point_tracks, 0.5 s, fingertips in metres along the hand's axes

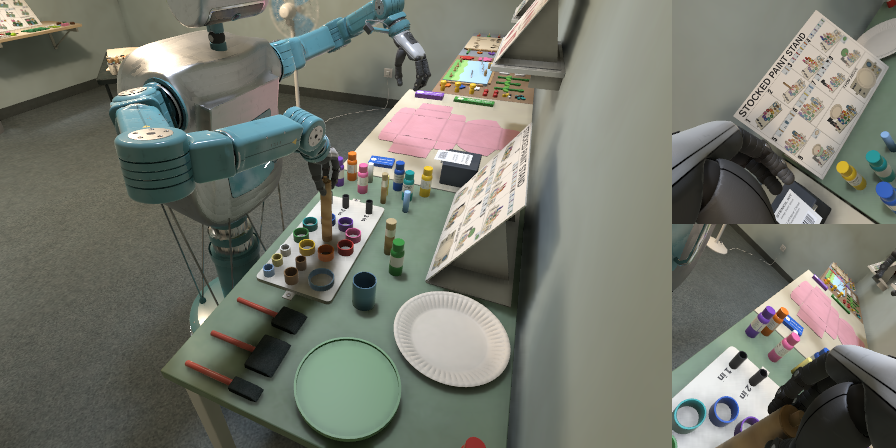R -29 -90 914, 2 79 62, 43 -56 71, 18, tips 9 32 124, 23 64 125, 4 67 125. L 214 -414 1111, 1 79 61, -72 -42 56, 43, tips 15 -18 124, 21 -76 126, 4 -77 125. Base. Camera 1419, -1 -79 -61
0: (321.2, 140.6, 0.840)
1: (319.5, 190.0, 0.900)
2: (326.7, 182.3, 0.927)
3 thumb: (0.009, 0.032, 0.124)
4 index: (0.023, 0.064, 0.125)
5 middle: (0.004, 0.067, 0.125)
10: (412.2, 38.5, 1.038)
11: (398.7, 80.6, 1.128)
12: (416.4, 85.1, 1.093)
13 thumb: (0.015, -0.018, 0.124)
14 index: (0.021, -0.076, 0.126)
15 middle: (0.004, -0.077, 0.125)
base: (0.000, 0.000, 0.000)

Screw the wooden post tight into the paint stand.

0: (321.7, 140.0, 0.839)
1: (320.7, 190.1, 0.898)
2: (326.9, 181.4, 0.929)
3 thumb: (0.009, 0.030, 0.124)
4 index: (0.023, 0.065, 0.125)
5 middle: (0.004, 0.068, 0.125)
10: (412.2, 38.4, 1.038)
11: (398.7, 80.6, 1.129)
12: (416.4, 85.1, 1.093)
